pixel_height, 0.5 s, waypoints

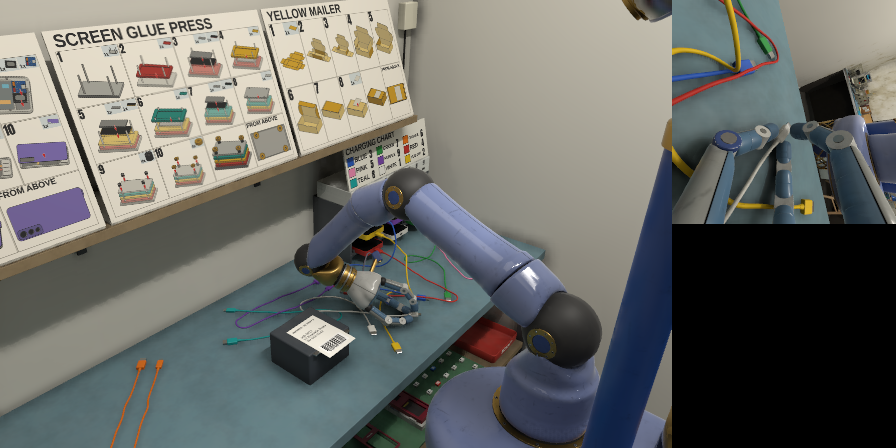R 163 738 1030, 88 46 -14, 10 -44 -89, 15, tips 0 -16 146, 14 8 146, -13 7 146. Base. Camera 759, 0 45 89, 100 0 0

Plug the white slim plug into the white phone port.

R408308028500500500485t500505498i496497498m506496497 B500500500
